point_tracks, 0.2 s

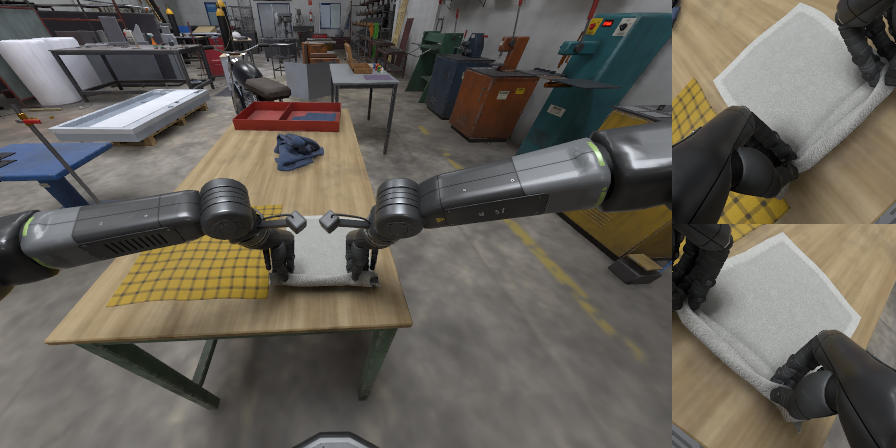R 42 111 505, -7 91 41, -23 -42 88, 0, tips 16 40 124, 22 53 126, 5 54 126, -13 47 122, -28 49 109. L -112 111 505, 7 90 42, -22 42 -88, 0, tips 16 -38 125, 21 -53 127, 2 -50 125, -13 -47 121, -28 -49 110. Base. Camera 1267, 0 -74 -67
0: (359.6, 224.0, 0.455)
1: (354.9, 274.9, 0.496)
2: (352.2, 269.5, 0.514)
3: (0.016, 0.040, 0.124)
4: (0.022, 0.053, 0.126)
5: (0.005, 0.054, 0.126)
6: (-0.013, 0.047, 0.122)
7: (-0.028, 0.049, 0.109)
10: (275.7, 224.0, 0.454)
11: (283.3, 274.8, 0.496)
12: (287.0, 269.4, 0.514)
13: (0.016, -0.038, 0.125)
14: (0.021, -0.053, 0.127)
15: (0.002, -0.050, 0.125)
16: (-0.013, -0.047, 0.121)
17: (-0.028, -0.049, 0.110)
base: (0.000, 0.000, 0.000)

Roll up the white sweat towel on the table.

0: (359.1, 218.2, 0.471)
1: (355.2, 271.7, 0.496)
2: (352.5, 267.4, 0.514)
3: (0.021, 0.082, 0.100)
4: (0.018, 0.026, 0.112)
5: (0.005, 0.039, 0.118)
6: (-0.013, 0.047, 0.121)
7: (-0.028, 0.050, 0.109)
10: (277.9, 218.0, 0.469)
11: (283.4, 271.7, 0.494)
12: (287.2, 267.4, 0.512)
13: (0.022, -0.079, 0.100)
14: (0.018, -0.025, 0.113)
15: (0.005, -0.039, 0.119)
16: (-0.013, -0.048, 0.121)
